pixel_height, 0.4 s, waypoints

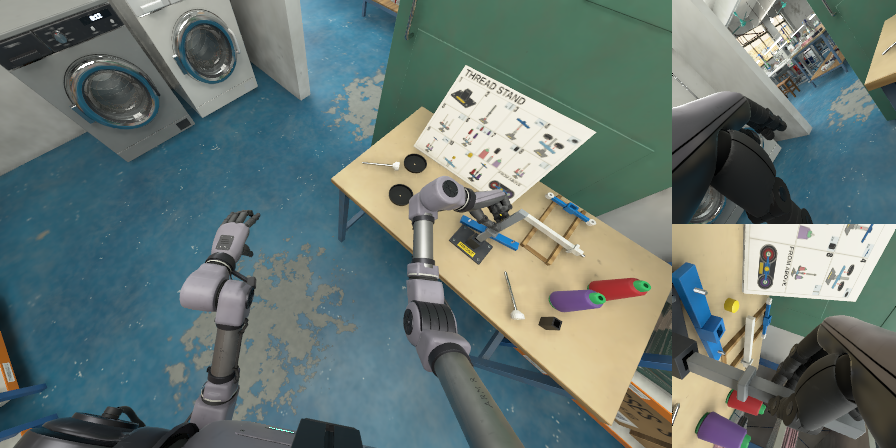R 459 580 250, 67 40 -63, 68 1 73, 8, tips 15 35 124, 21 58 125, 5 57 125, -12 43 56, -28 40 51. L -248 619 233, 1 90 43, -10 43 -90, 96, tips 15 12 123, 26 -105 124, 5 -106 125, -16 -106 122, -40 -102 103. Base. Head 9 67. Camera 739, 0 92 40, 100 0 0

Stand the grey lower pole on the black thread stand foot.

R495224150501501501492t504529487i499485494m500485493r500500500l500500500 L251234120t500500500i500500500m500500500 B500500500
